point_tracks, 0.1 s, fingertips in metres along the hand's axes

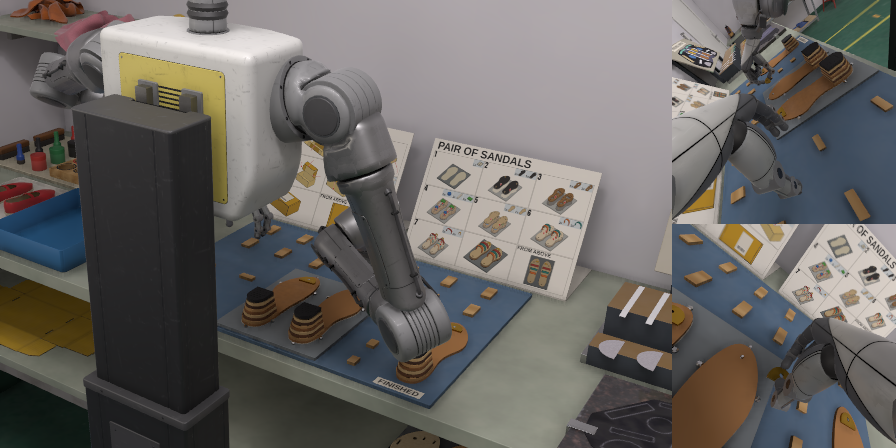R 86 145 1975, -2 91 41, 53 -34 78, 7, tips 17 33 123, 18 66 124, 7 47 72, -11 45 63. L -213 6 2110, -2 91 41, -85 -24 48, 75, tips 11 -5 134, 26 -96 136, 7 -96 136, -11 -44 71. Base. Camera 989, 3 -91 -41
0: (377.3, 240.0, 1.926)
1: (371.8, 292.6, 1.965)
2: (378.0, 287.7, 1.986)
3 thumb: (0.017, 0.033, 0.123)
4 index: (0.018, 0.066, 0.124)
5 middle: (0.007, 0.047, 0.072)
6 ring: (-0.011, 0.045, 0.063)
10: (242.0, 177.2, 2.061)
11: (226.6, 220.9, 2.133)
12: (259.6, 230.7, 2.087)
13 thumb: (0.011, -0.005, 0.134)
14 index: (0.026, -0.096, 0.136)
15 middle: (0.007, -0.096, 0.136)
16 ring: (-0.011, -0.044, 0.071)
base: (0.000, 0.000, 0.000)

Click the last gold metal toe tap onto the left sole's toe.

0: (361.8, 234.9, 1.947)
1: (357.4, 286.5, 1.989)
2: (362.1, 282.9, 2.004)
3 thumb: (0.018, 0.043, 0.120)
4 index: (0.020, 0.058, 0.120)
5 middle: (0.007, 0.047, 0.070)
6 ring: (-0.011, 0.045, 0.061)
10: (241.9, 177.2, 2.061)
11: (226.5, 220.8, 2.133)
12: (259.5, 230.6, 2.088)
15 middle: (0.007, -0.097, 0.136)
